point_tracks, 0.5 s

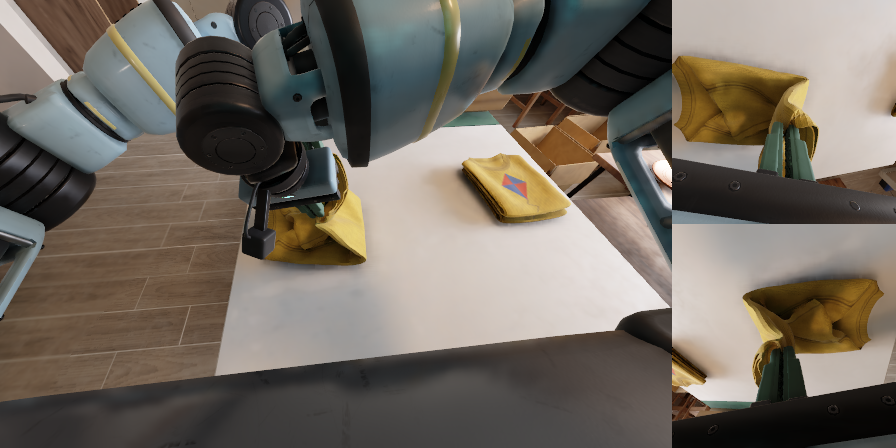R -34 -23 363, 22 29 93, -97 13 19, 2. L -31 -117 431, 32 61 73, 95 -19 -25, 5. Base. Head -6 54. Camera 1242, 0 -58 -81
0: (281.7, 171.2, 0.251)
1: (320.8, 207.8, 0.361)
2: (307.7, 209.8, 0.365)
10: (290.5, 99.0, 0.344)
11: (325.3, 160.4, 0.428)
12: (313.1, 163.7, 0.434)
base: (0.000, 0.000, 0.000)
head: (-0.100, 0.948)

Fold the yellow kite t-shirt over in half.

0: (237.7, 192.6, 0.285)
1: (287.7, 219.9, 0.394)
2: (277.2, 221.7, 0.398)
10: (252.3, 121.4, 0.395)
11: (297.1, 171.7, 0.464)
12: (286.7, 176.3, 0.474)
